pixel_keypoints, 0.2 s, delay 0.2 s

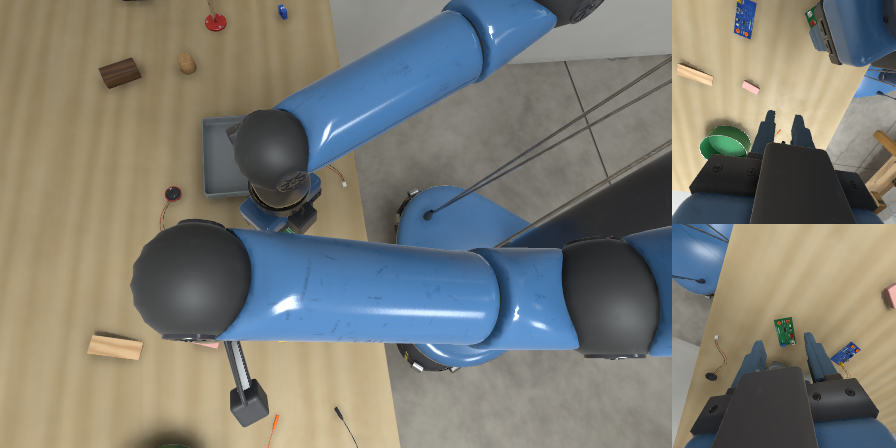R -74 2 592, -7 32 95, -67 69 -28, 56. L -105 107 472, -6 32 95, 99 -11 10, 26. Camera 650, 7 -32 -95

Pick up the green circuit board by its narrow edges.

R444458520467478516431530517 L392617526431632520392639520
